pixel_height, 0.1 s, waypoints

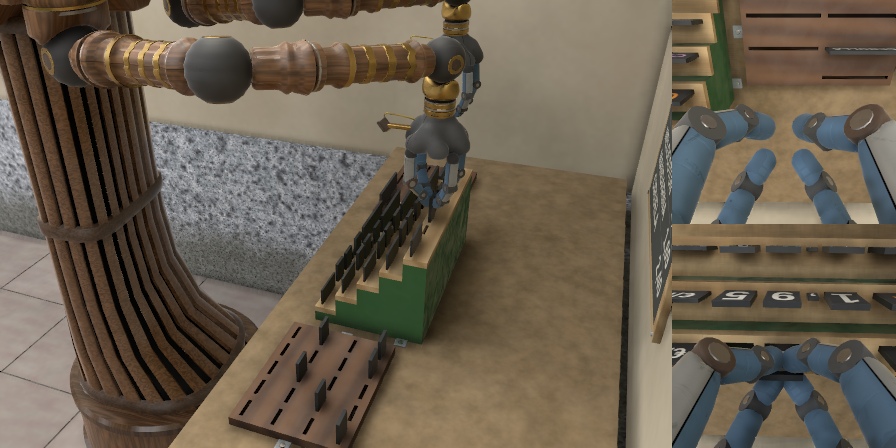R 187 644 1187, -1 100 -2, 91 2 41, 7, tips 0 -13 177, 12 -1 176, -2 13 177, -13 1 177. L 277 589 1553, 3 100 -2, -40 3 92, 28, tips 0 24 179, 24 0 179, 0 -24 179, -24 0 179. Base. Camera 880, -1 51 86, 100 1 0

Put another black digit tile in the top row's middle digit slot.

R432199230500500500493t498514491i482513488m506479487r521488486 L451106290500500500501t500501499i500500500m500499499r500501499 B500500500
